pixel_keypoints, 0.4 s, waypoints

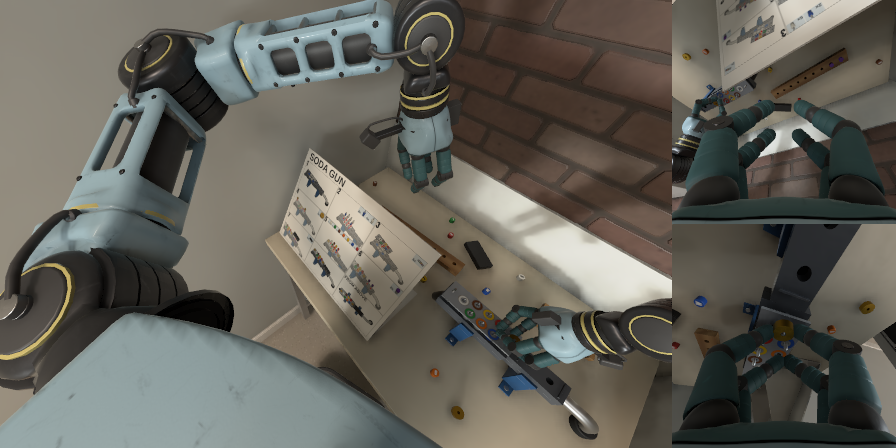R 353 228 485, -29 44 85, -48 70 -53, 16, tips 19 -17 130, 19 16 131, -19 6 127, -19 -6 127. L 153 -85 423, 27 55 79, -17 -79 60, 19, tips 19 18 131, 19 -18 131, -19 -17 131, -19 17 131. Base. Camera 1497, 0 -60 -80

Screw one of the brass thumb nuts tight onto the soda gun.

R730674479679657491669659528t500510497i500483493m500495498r500505498 L586336500580416504589441496t500500500i500500500m500500500r500500500 B500500500
